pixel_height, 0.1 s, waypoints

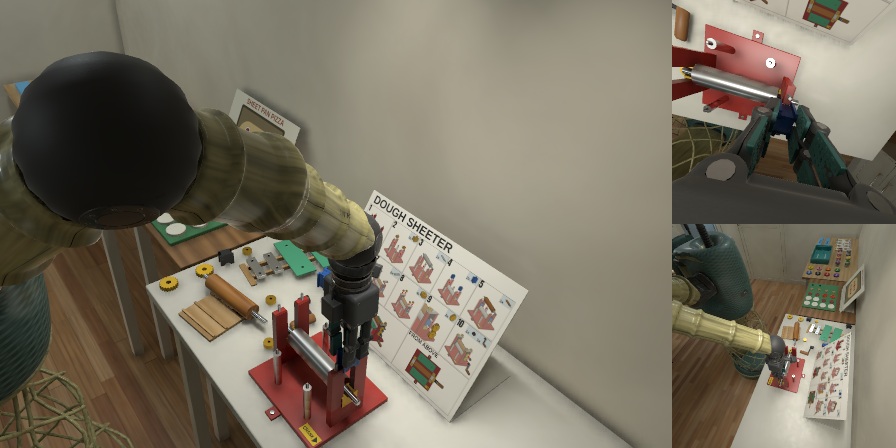R 47 711 638, 2 100 -3, 62 -3 -78, 23. Base. Camera 913, 2 58 82, 100 -3 0

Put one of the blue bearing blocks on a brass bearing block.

R348354182499500500488 B500500500
